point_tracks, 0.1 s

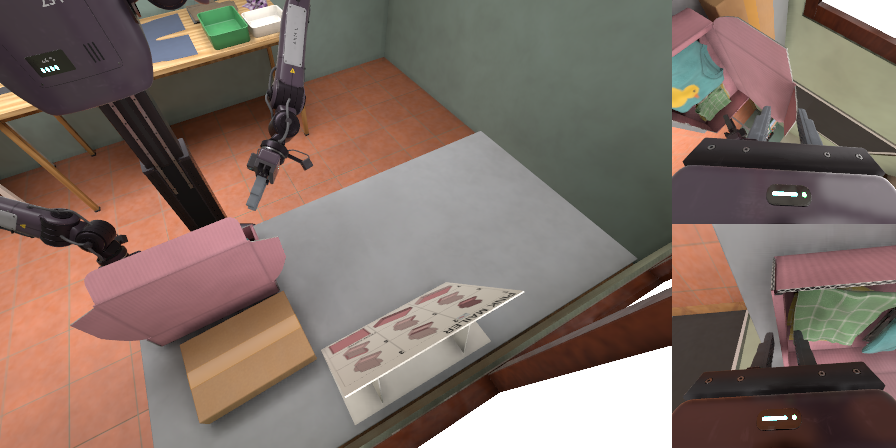R -554 200 883, 24 81 53, 89 -40 22, 28. L -198 -48 730, -33 93 -17, 20 -10 -97, 37. Base. Camera 885, -4 -56 -83
0: (116.9, 261.4, 0.820)
1: (133.8, 296.4, 0.878)
2: (151.1, 288.7, 0.889)
10: (270.1, 157.6, 0.750)
11: (250.9, 200.6, 0.703)
12: (252.4, 204.6, 0.758)
base: (0.000, 0.000, 0.000)

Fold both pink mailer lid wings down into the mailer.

0: (114.5, 260.2, 0.814)
1: (131.8, 295.6, 0.872)
2: (149.2, 287.7, 0.884)
10: (274.2, 155.1, 0.738)
11: (256.8, 201.2, 0.703)
12: (256.6, 202.3, 0.758)
